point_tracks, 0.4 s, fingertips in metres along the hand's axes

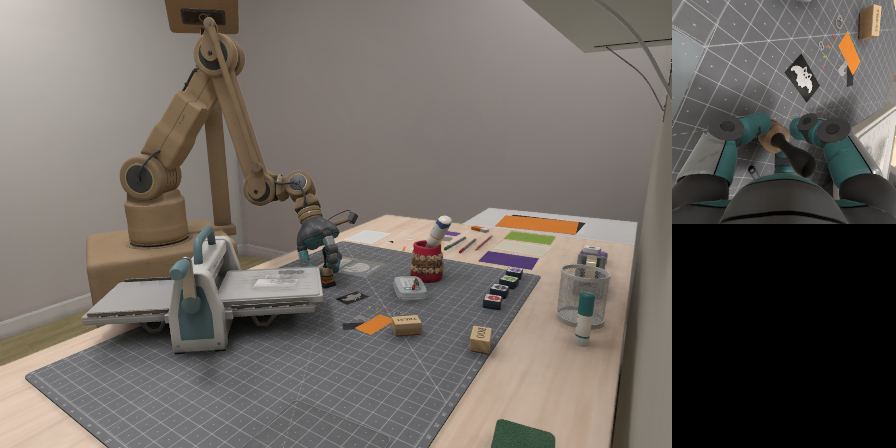R -20 100 1026, 33 89 -32, -55 -10 -83, 27, tips 0 -26 119, 16 9 115, -23 13 119. Camera 396, -2 -97 -24
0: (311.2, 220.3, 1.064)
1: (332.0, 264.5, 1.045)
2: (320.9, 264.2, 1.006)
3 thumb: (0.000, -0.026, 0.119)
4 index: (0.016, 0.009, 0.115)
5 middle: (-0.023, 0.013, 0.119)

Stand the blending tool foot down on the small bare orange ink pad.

0: (311.5, 222.5, 1.066)
1: (332.5, 266.8, 1.047)
2: (320.9, 266.6, 1.007)
3 thumb: (0.000, -0.028, 0.119)
4 index: (0.017, 0.010, 0.115)
5 middle: (-0.024, 0.015, 0.119)
